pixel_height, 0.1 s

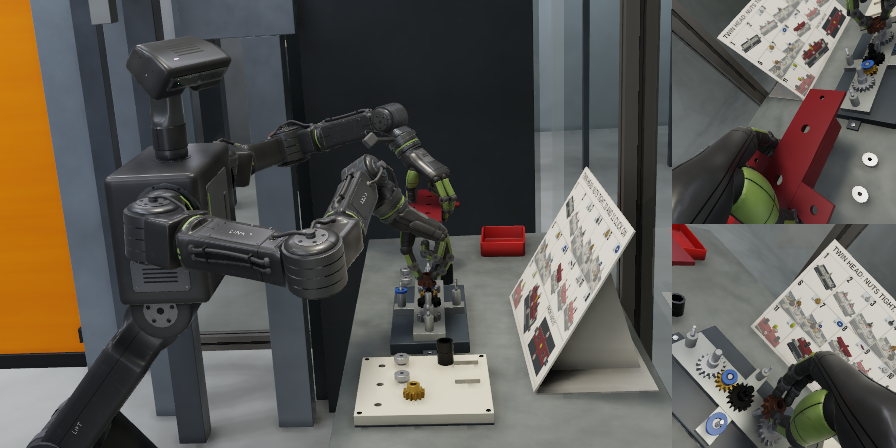R 124 586 1650, 1 100 1, 99 -1 15, 12, tips 15 33 124, 24 61 125, 6 60 125, -10 42 56, -22 42 51. L 162 570 2000, -1 100 0, -78 -1 62, 62, tips 15 -10 124, 24 -92 125, 7 -82 124, -10 -43 56, -22 -42 51. Base. Camera 703, -2 28 96, 100 7 0

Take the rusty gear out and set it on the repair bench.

R415264135500482500488t501508498i499496499m500496499r500501499l500500500 L427210134500500500485t501463492i501519500m499516496r500500500l501501501 B500500500
